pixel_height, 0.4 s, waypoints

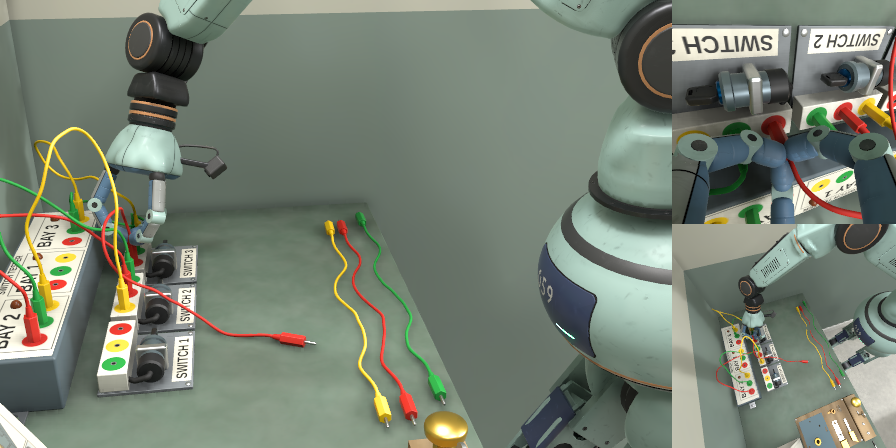R -261 428 863, -18 91 -39, -31 -42 -85, 1, tips 0 -7 129, 9 4 133, -9 3 133. Base. Camera 483, 0 42 91, 100 0 0

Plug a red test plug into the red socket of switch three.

R128239058500500499499t500494501i499501497m501501497 B500500500
